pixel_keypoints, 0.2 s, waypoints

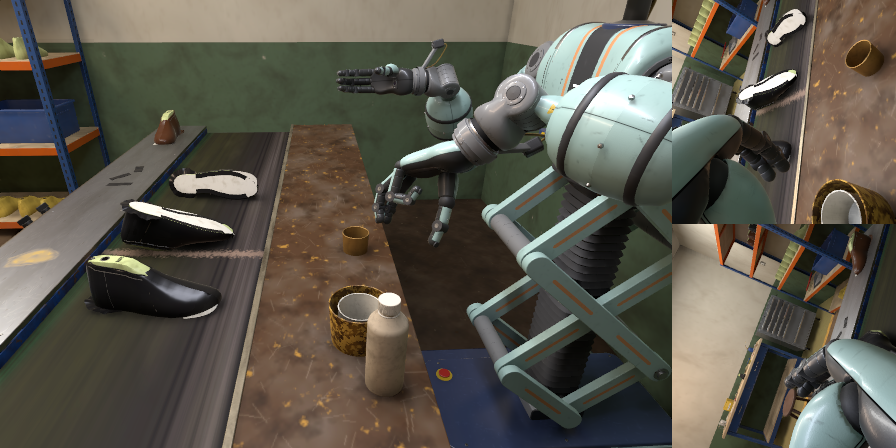R 54 -343 978, -73 16 -66, -68 -15 72, 96, tips 15 -12 123, 21 106 124, 4 106 125, -13 107 122. L 107 2 630, -31 94 16, 68 34 -65, 78, tips 15 -1 125, 24 -93 126, 6 -94 125, -10 -40 66. Camera 1171, 0 -89 -45

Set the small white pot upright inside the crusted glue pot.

R556280500 L600384499604522490542482509t500511499i500490499m500490500r500500500
